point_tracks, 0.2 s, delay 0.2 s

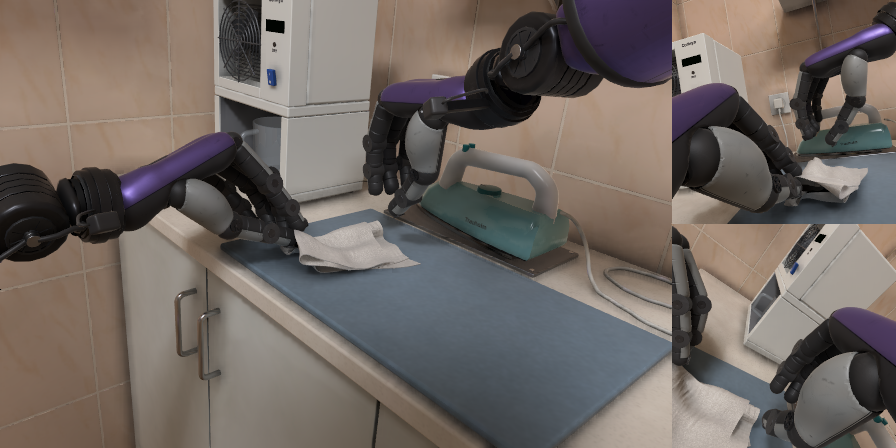R 85 -50 861, -20 74 64, -40 -66 64, 26, tips 27 56 218, 37 108 219, 7 108 219, -22 109 213, -49 113 191. L -73 3 809, 71 50 50, -32 86 -41, 0, tips 25 -69 219, 36 -91 220, 7 -88 219, -22 -88 212, -48 -91 192. Camera 1204, 7 -93 -37
0: (412.4, 124.1, 0.785)
1: (396.8, 200.1, 0.846)
2: (383.0, 181.7, 0.876)
3: (0.027, 0.056, 0.218)
4: (0.037, 0.108, 0.219)
5: (0.007, 0.108, 0.219)
6: (-0.022, 0.109, 0.213)
7: (-0.049, 0.113, 0.191)
10: (217.3, 180.7, 0.749)
11: (282.4, 231.1, 0.805)
12: (287.3, 219.3, 0.813)
13: (0.025, -0.069, 0.219)
14: (0.036, -0.091, 0.220)
15: (0.007, -0.088, 0.219)
16: (-0.022, -0.088, 0.212)
17: (-0.048, -0.091, 0.192)

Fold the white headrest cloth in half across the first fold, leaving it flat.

0: (434.1, 123.1, 0.777)
1: (414.5, 200.6, 0.836)
2: (401.1, 182.0, 0.866)
5: (0.007, 0.109, 0.219)
10: (217.8, 180.9, 0.749)
11: (282.7, 231.3, 0.805)
12: (287.6, 219.5, 0.813)
13: (0.029, -0.098, 0.208)
14: (0.035, -0.075, 0.214)
15: (0.008, -0.081, 0.215)
